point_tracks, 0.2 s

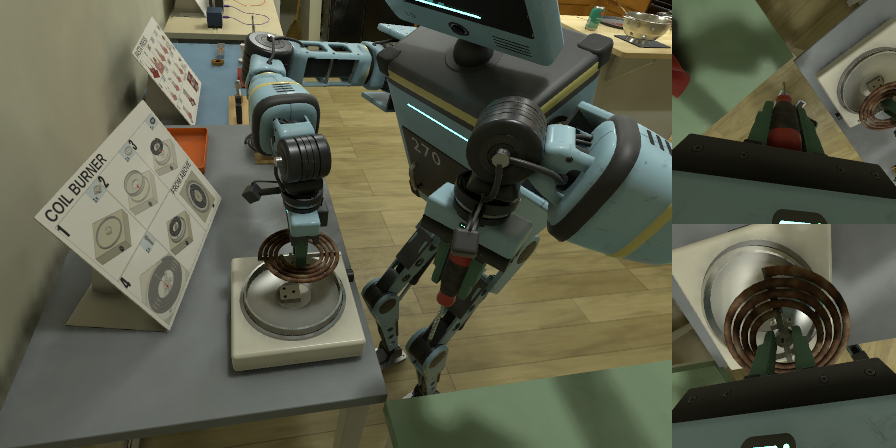R -69 57 779, -9 77 63, -19 -63 75, 21. L 154 75 548, -8 76 64, -75 -47 46, 29. Base. Camera 681, 8 -76 -64
0: (300.7, 202.3, 0.704)
1: (300.0, 261.2, 0.764)
2: (297.2, 246.1, 0.795)
10: (479.0, 208.2, 0.471)
11: (435.6, 269.9, 0.559)
12: (468.1, 289.5, 0.537)
base: (0.000, 0.000, 0.000)

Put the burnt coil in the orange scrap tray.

0: (305.8, 191.0, 0.730)
1: (303.2, 245.0, 0.798)
2: (301.8, 238.1, 0.813)
10: (479.2, 207.9, 0.471)
11: (445.0, 275.2, 0.553)
12: (458.6, 283.4, 0.543)
